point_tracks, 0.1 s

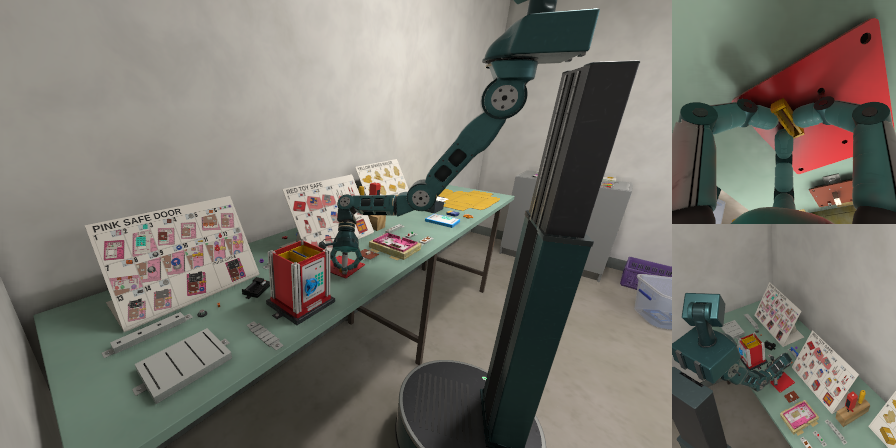R 35 173 1123, -1 93 36, 10 -35 93, 16, tips 0 -15 135, 16 9 136, -13 8 135. Base. Camera 559, 1 -94 -35
0: (345.0, 240.2, 1.080)
1: (344.0, 272.5, 1.106)
2: (344.7, 267.7, 1.140)
3: (0.000, -0.015, 0.135)
4: (0.016, 0.009, 0.136)
5: (-0.013, 0.008, 0.135)
base: (0.000, 0.000, 0.000)

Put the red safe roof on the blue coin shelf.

0: (345.0, 236.3, 1.075)
1: (344.1, 267.7, 1.108)
2: (344.5, 265.1, 1.127)
3: (0.000, -0.011, 0.132)
4: (0.006, 0.004, 0.130)
5: (-0.007, 0.004, 0.130)
